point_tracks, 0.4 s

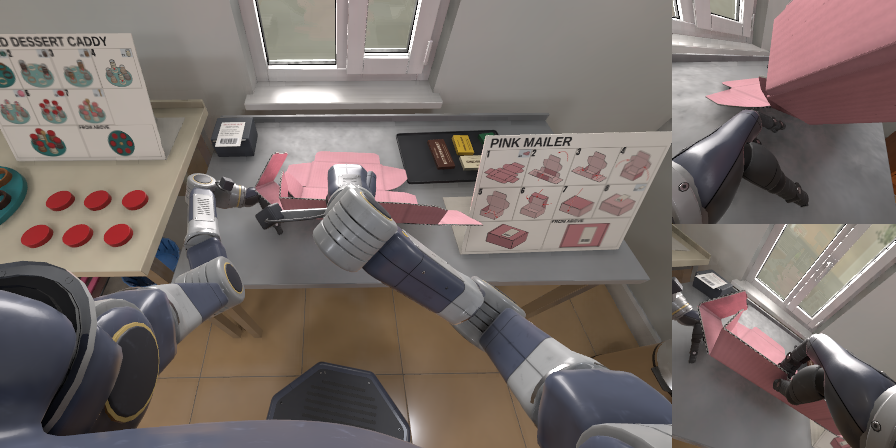R 8 -36 530, 1 32 95, 2 -95 32, 0, tips 16 37 124, 23 49 125, 6 49 123, -10 43 56, -22 42 51. L -120 -25 785, 69 68 26, -56 72 -41, 96, tips 15 12 123, 23 -102 126, 6 -106 125, -10 -41 66, -21 -39 59. Base. Head 10 57. Camera 1429, 0 -55 -84
0: (339.8, 172.5, 0.416)
1: (339.3, 208.8, 0.527)
2: (339.4, 198.9, 0.533)
3: (0.016, 0.037, 0.124)
4: (0.023, 0.049, 0.125)
5: (0.006, 0.049, 0.123)
6: (-0.010, 0.043, 0.056)
7: (-0.022, 0.042, 0.051)
10: (258.9, 183.0, 0.754)
11: (278.3, 229.3, 0.761)
12: (304.3, 199.6, 0.809)
13: (0.015, 0.012, 0.123)
14: (0.023, -0.102, 0.126)
15: (0.006, -0.106, 0.125)
16: (-0.010, -0.041, 0.066)
17: (-0.021, -0.039, 0.059)
base: (0.000, 0.000, 0.000)
head: (0.182, 0.986)

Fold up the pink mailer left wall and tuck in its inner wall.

0: (338.6, 193.2, 0.447)
1: (338.4, 225.8, 0.556)
2: (338.5, 216.3, 0.563)
3: (0.020, 0.073, 0.105)
4: (0.018, 0.031, 0.116)
5: (0.004, 0.034, 0.113)
6: (-0.010, 0.043, 0.055)
10: (262.1, 182.6, 0.755)
11: (280.9, 229.1, 0.761)
12: (307.2, 199.8, 0.809)
14: (0.024, -0.105, 0.124)
16: (-0.010, -0.041, 0.065)
